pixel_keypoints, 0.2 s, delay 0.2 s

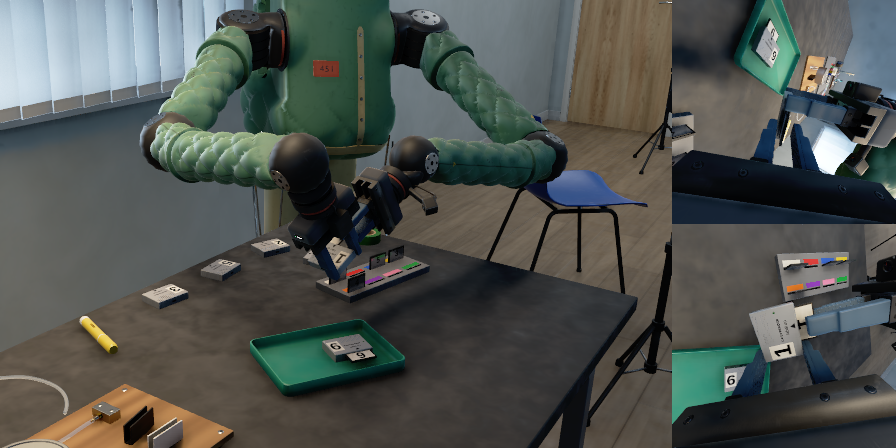R 12 58 1308, 32 71 63, 61 -66 44, 49. L 15 24 1354, -60 67 -45, -31 -70 -64, 20. Camera 615, 3 -94 -33

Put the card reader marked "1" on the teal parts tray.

R482473499495572501517534498 L556437506513493508521518508
